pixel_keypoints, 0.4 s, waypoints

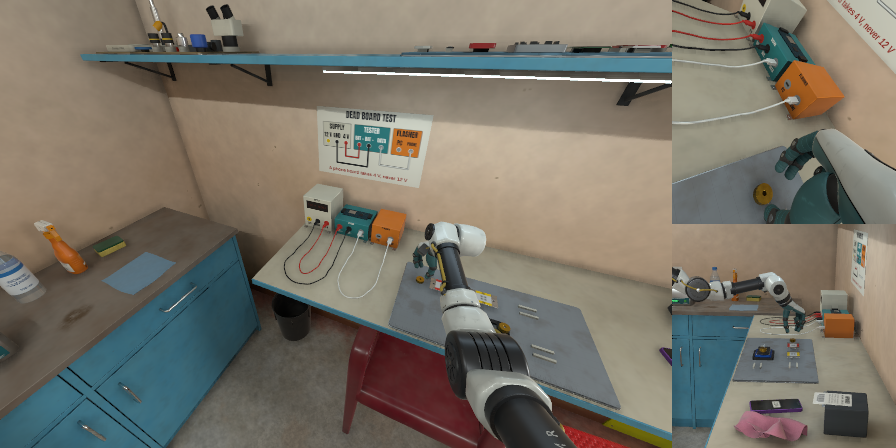R 282 148 822, 0 83 56, -24 -54 81, 36, tips 15 21 124, 24 72 125, 6 72 125, -10 41 66, -21 39 59. Base. Camera 653, 0 -82 -57

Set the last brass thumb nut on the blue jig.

R590540532588591527577570534t500500500m500500500r500500499l500500499 B500500500
